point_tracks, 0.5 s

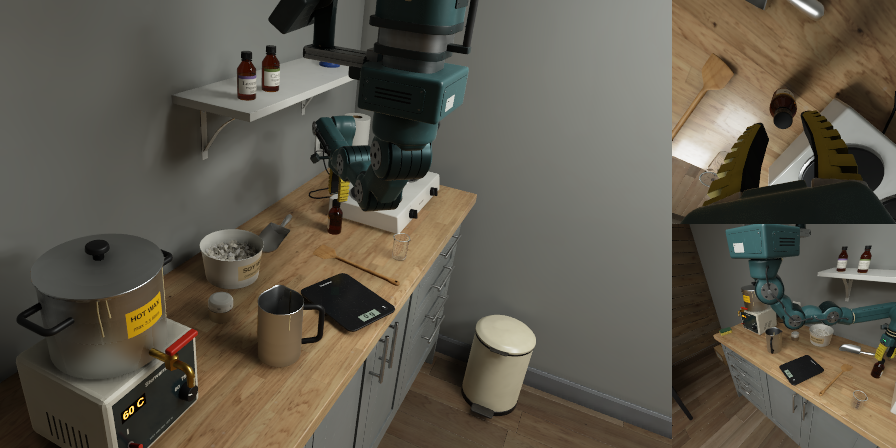R 6 -92 1798, -7 88 47, -42 -45 79, 47. Base. Camera 890, 8 -88 -47
0: (339.6, 160.6, 1.742)
1: (341.1, 199.2, 1.772)
2: (332.5, 190.7, 1.825)
base: (0.000, 0.000, 0.000)

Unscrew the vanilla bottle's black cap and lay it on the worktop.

0: (338.9, 165.2, 1.748)
1: (340.5, 203.6, 1.778)
2: (332.0, 195.1, 1.830)
